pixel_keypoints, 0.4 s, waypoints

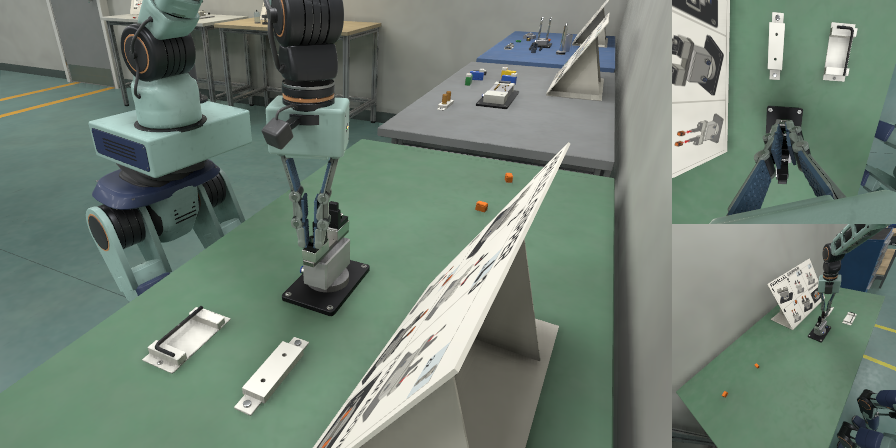R -35 11 675, -1 88 48, -99 -7 11, 9. Base. Camera 455, 0 -88 -48

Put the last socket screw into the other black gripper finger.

R470391507477516496466507516 B500500500
